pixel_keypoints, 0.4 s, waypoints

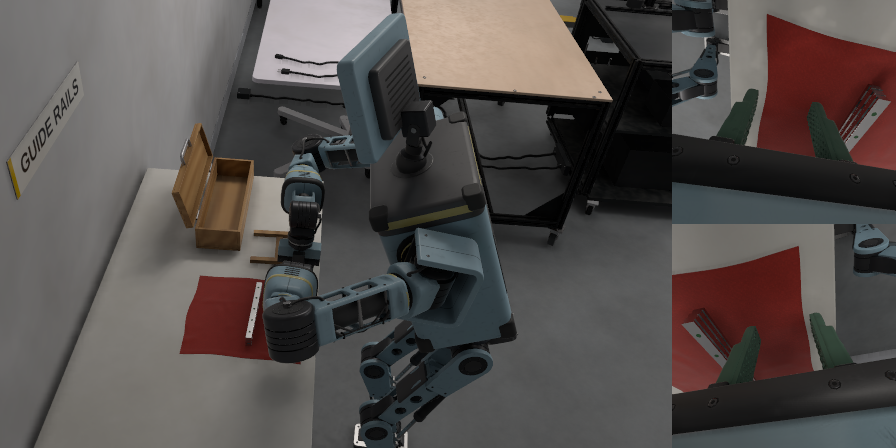R -108 161 1798, -11 89 44, 99 11 3, 52. L -113 266 1675, -9 69 72, -99 -11 -3, 52. Base. Camera 1331, 8 -77 -63

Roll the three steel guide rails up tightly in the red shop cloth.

R464548515447603515473607515 L456630516441669515468673515 B500500500
